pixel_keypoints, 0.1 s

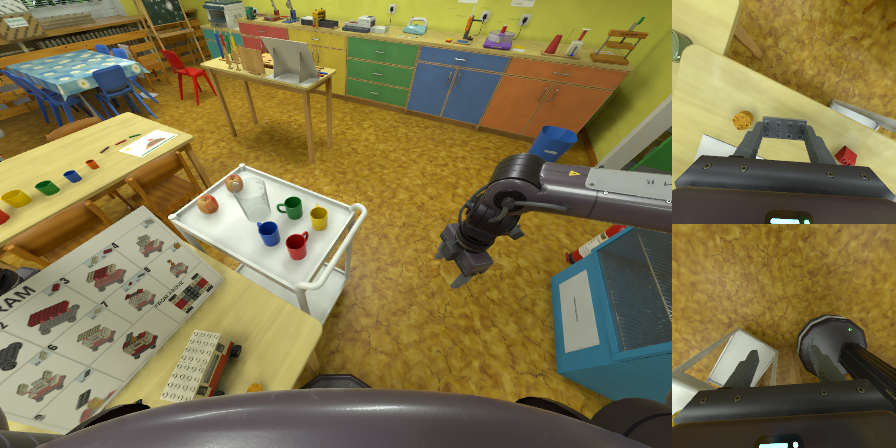R 284 115 571, 0 64 77, 19 75 -63, 73. L -749 221 597, -7 63 77, 14 -76 63, 57. Base. Head -1 50. Camera 669, 0 -64 -77

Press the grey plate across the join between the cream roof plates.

R632525500601543500620591500 L171595500230605495207642506 B499499523
